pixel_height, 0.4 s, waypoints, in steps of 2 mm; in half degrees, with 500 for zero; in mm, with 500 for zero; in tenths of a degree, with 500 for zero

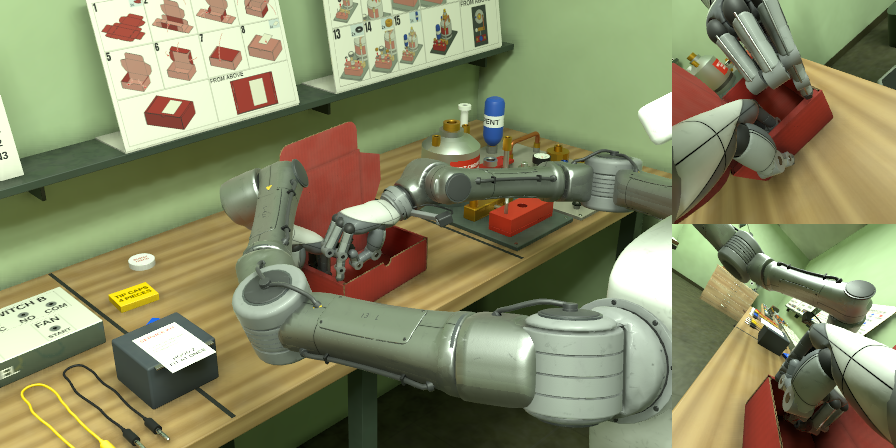R -8 690 1250, -43 87 -25, -74 -50 -44, 0, tips 23 48 87, 19 49 133, 7 47 80, -11 43 72. L -67 755 1301, -3 100 -2, -82 -4 -57, 3, tips 17 -41 134, 26 -61 135, 6 -58 134, -11 -55 130. Base. Camera 1573, -1 43 90, 100 2 0

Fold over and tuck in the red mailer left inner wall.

R340285429500500500500t500499500i500495498m500500500r500500500 L307293408499501500497t496467484i495520490m500509496r500502499 B500500500
